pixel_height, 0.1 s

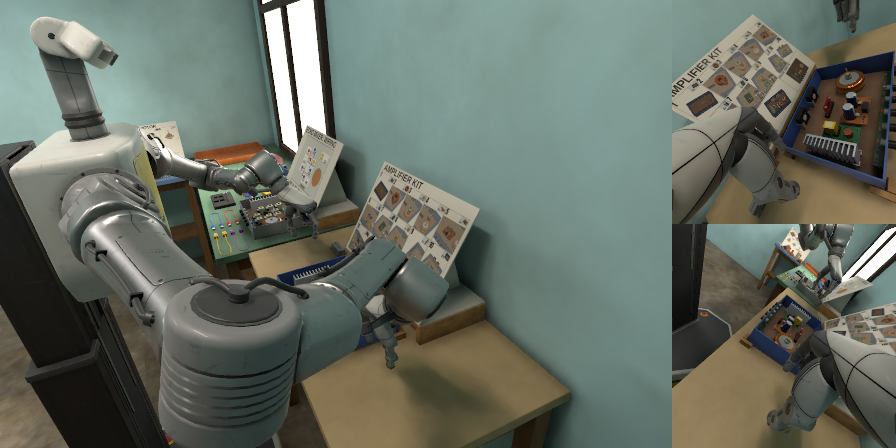R 36 560 569, 0 100 0, -38 0 93, 41, tips 12 11 134, 17 90 135, 7 47 80, -11 44 71. L -141 530 1023, 0 100 0, -96 0 30, 31, tips 13 -18 134, 16 -84 135, 7 -47 80, -11 -43 71. Base. Camera 684, -4 44 90, 100 8 0

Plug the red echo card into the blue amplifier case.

R378348124500500500499t500500500i500500500m500500500r500500500 L303233154500500501501t500500500i500499500m499500500r500500500 B500500500
